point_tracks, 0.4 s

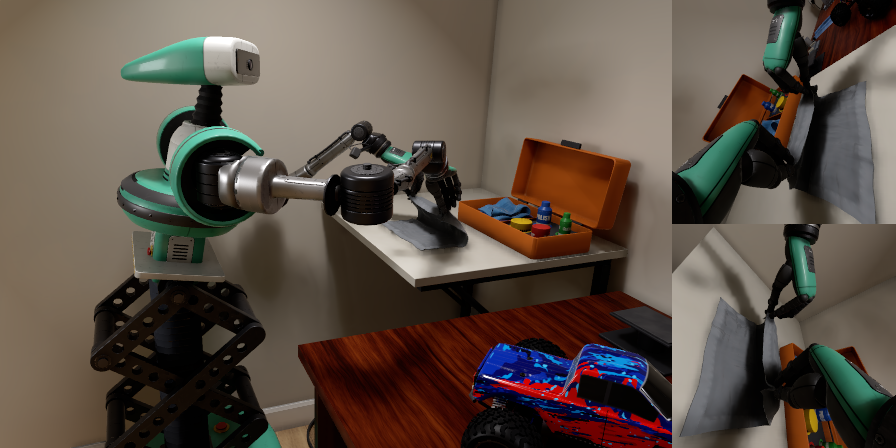R 276 -44 1444, 35 84 41, 11 -47 88, 0, tips 15 40 126, 21 53 126, 3 49 126, -12 47 122, -28 49 109. L 214 -91 1585, 31 86 40, -84 5 54, 0, tips 15 -38 125, 21 -52 126, 4 -49 127, -13 -47 121, -27 -49 109. Base. Camera 498, 1 -95 -31
0: (429.2, 164.3, 1.395)
1: (442.5, 207.4, 1.435)
2: (442.0, 204.0, 1.453)
3: (0.015, 0.040, 0.126)
4: (0.021, 0.053, 0.126)
5: (0.003, 0.049, 0.126)
6: (-0.012, 0.047, 0.122)
7: (-0.028, 0.049, 0.109)
10: (399.4, 151.8, 1.537)
11: (407.5, 191.0, 1.591)
12: (413.9, 190.4, 1.580)
13: (0.015, -0.038, 0.125)
14: (0.021, -0.052, 0.126)
15: (0.004, -0.049, 0.127)
16: (-0.013, -0.047, 0.121)
17: (-0.027, -0.049, 0.109)
base: (0.000, 0.000, 0.000)

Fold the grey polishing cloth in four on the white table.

0: (417.6, 176.4, 1.394)
1: (429.0, 220.3, 1.433)
2: (427.8, 217.1, 1.451)
3: (0.016, 0.054, 0.121)
4: (0.020, 0.045, 0.123)
5: (0.004, 0.045, 0.124)
10: (388.8, 163.3, 1.537)
11: (394.9, 202.8, 1.589)
12: (401.2, 202.8, 1.577)
13: (0.016, -0.052, 0.121)
14: (0.020, -0.044, 0.123)
15: (0.004, -0.043, 0.124)
16: (-0.013, -0.048, 0.121)
17: (-0.028, -0.048, 0.109)
